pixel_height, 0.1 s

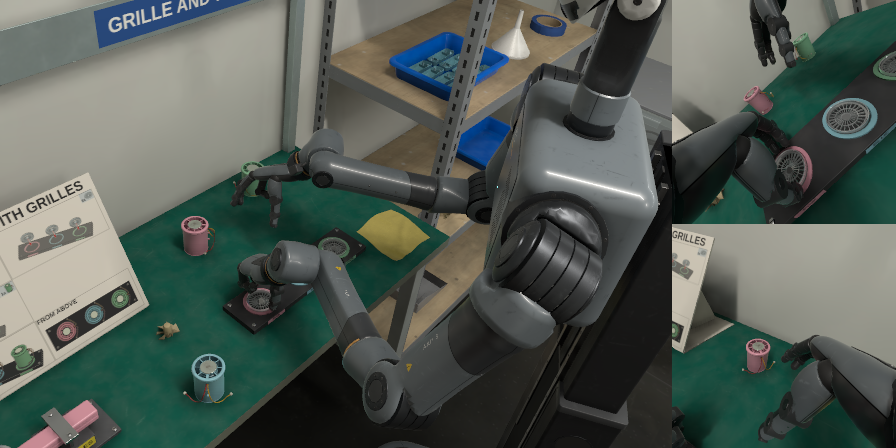R -87 927 1105, -25 91 -32, -81 -2 58, 90, tips 17 -6 124, 28 100 125, 6 100 124, -13 40 67. L -56 1005 929, -2 100 2, 66 3 -75, 56, tips 17 -10 123, 27 -82 124, 6 -82 125, -13 -40 66. Camera 1042, 7 65 76, 99 -10 0

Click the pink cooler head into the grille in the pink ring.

R231209110489508508501t500499500i500500500m500500500r500500500 L261292036500500500498t500498500i500500500m500501500r500500499
